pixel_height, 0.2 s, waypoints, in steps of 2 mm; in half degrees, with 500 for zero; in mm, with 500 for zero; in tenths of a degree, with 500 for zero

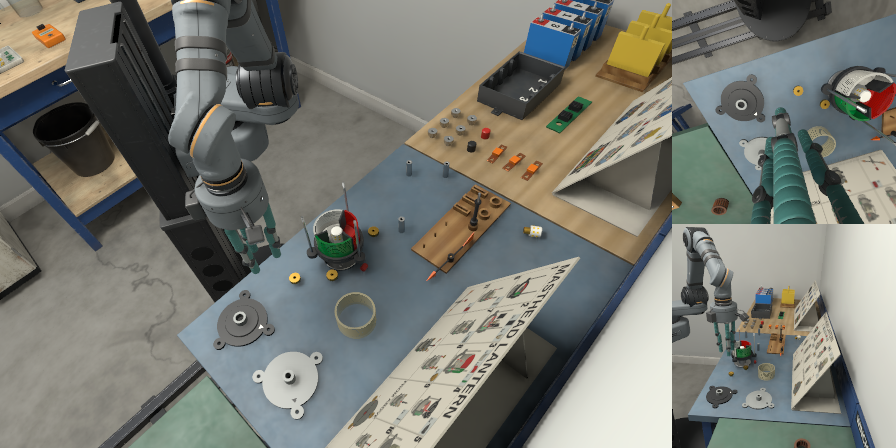R -218 657 457, 1 100 0, 33 0 95, 40. Base. Camera 1667, -9 78 61, 99 12 0

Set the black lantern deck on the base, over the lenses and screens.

R242274492499501500500 B500500500
